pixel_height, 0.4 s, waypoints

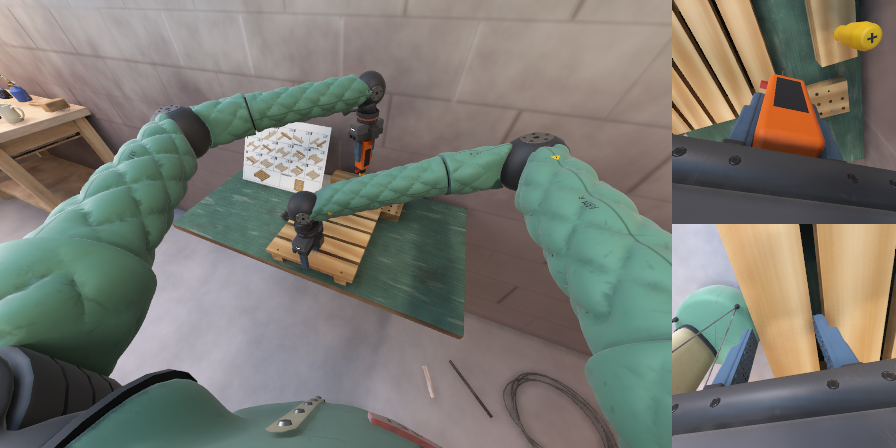R -82 594 430, 0 100 -1, 39 1 92, 61. L 97 400 721, 0 100 0, 80 0 60, 42. Base. Head 11 45. Camera 649, 0 72 70, 100 0 0

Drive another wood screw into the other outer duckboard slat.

R329249091500515500500 L393161241500500500490 B500500500 E500500
